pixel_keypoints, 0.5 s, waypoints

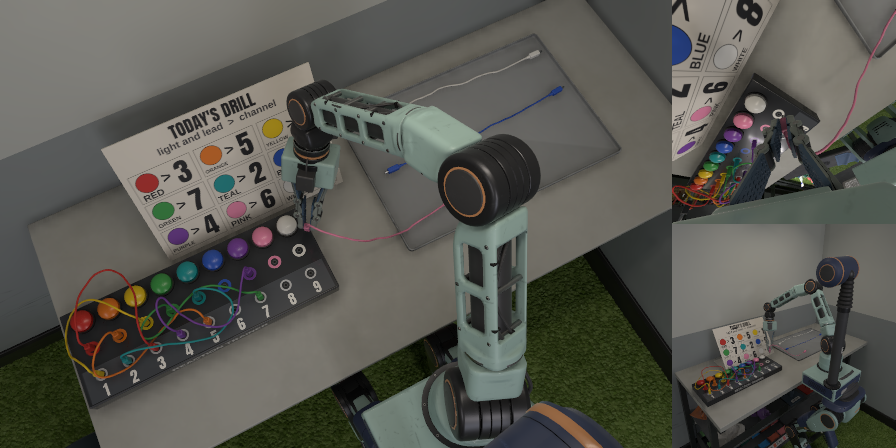R -56 -10 1121, -7 65 76, 98 18 -7, 11. Base. Camera 1178, -1 -35 -94

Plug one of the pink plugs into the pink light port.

R444461515434527503443532502 B500500500
